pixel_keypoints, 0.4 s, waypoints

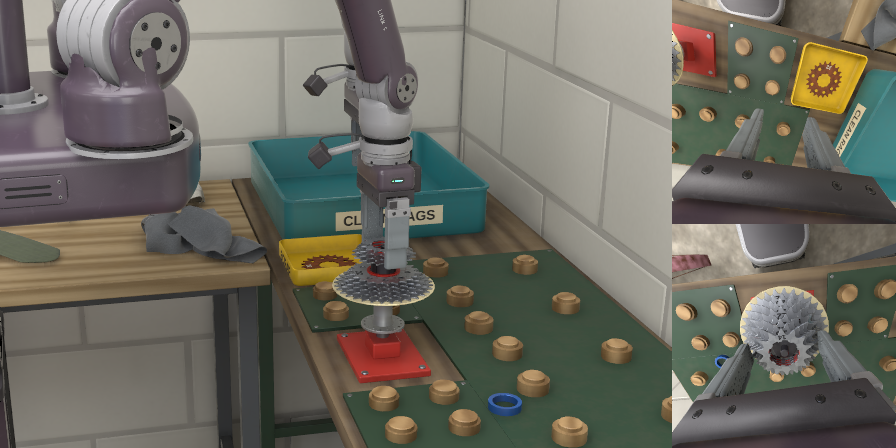R 64 31 1460, 0 94 33, -29 -32 90, 84. L 47 -95 1683, 0 94 33, -24 -32 92, 53. Base. Camera 670, 0 -94 -33

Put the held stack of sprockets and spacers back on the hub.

R548410501557555505535521498 L531295500523399500535418500 B501501500
